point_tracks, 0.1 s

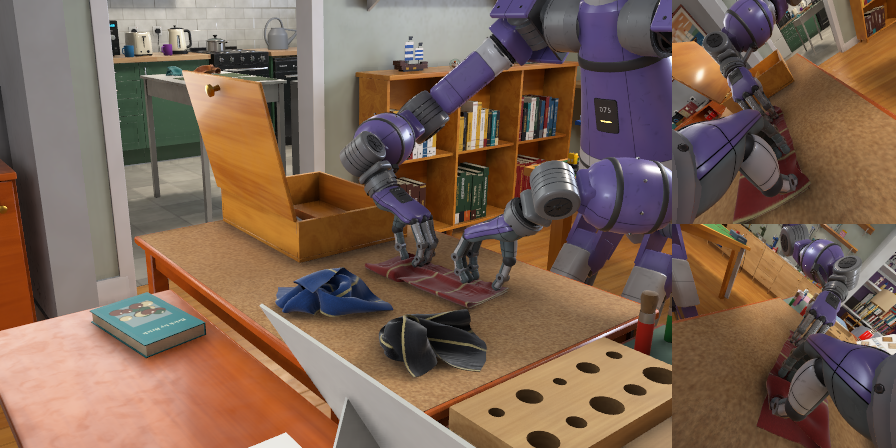R 150 62 1279, 8 97 22, 69 11 -71, 33, tips 15 22 123, 21 70 125, 4 70 125, -13 70 121. L 259 94 1170, -6 93 37, 69 31 -66, 33, tips 15 -22 123, 21 -69 125, 4 -70 125, -13 -69 122. Base. Camera 1239, -1 -95 -30
0: (410.4, 193.7, 1.252)
1: (403.3, 253.5, 1.298)
2: (424.9, 257.4, 1.260)
3: (0.015, 0.022, 0.123)
4: (0.021, 0.070, 0.125)
5: (0.004, 0.070, 0.125)
6: (-0.013, 0.070, 0.121)
10: (493.9, 212.8, 1.126)
11: (496.4, 282.6, 1.153)
12: (471.1, 271.7, 1.188)
13: (0.015, -0.022, 0.123)
14: (0.021, -0.069, 0.125)
15: (0.004, -0.070, 0.125)
16: (-0.013, -0.069, 0.122)
base: (0.000, 0.000, 0.000)

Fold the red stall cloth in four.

0: (408.5, 194.1, 1.257)
1: (405.9, 254.4, 1.295)
2: (418.6, 256.7, 1.273)
3: (0.017, 0.042, 0.119)
4: (0.020, 0.059, 0.123)
5: (0.004, 0.065, 0.124)
6: (-0.013, 0.065, 0.121)
10: (496.3, 214.5, 1.124)
11: (493.1, 281.8, 1.159)
12: (478.5, 275.5, 1.179)
13: (0.015, -0.033, 0.122)
14: (0.021, -0.065, 0.124)
15: (0.004, -0.068, 0.124)
16: (-0.013, -0.068, 0.122)
